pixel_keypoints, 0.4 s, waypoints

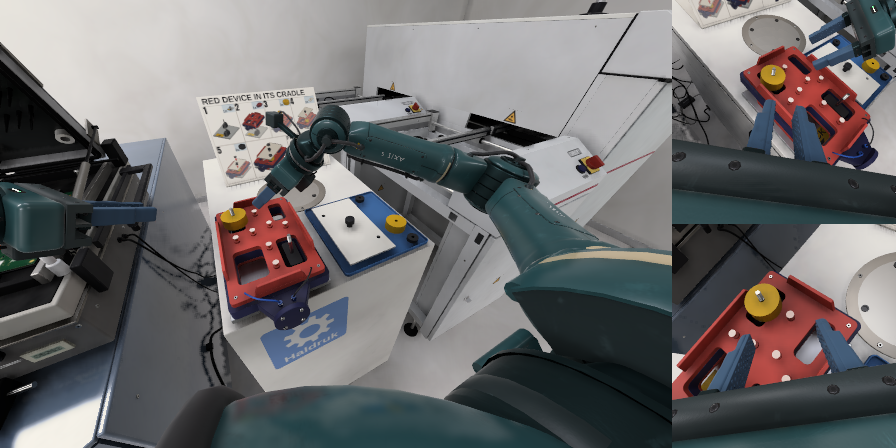R -151 -69 496, -68 42 60, 25 -63 74, 67. L -288 -18 327, 34 -8 94, 92 25 -31, 20. Base. Head -27 40. Camera 426, 0 -76 -65

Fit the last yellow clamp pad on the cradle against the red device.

R535417536488469567505442550 L159485500312485500295476500 B500500500
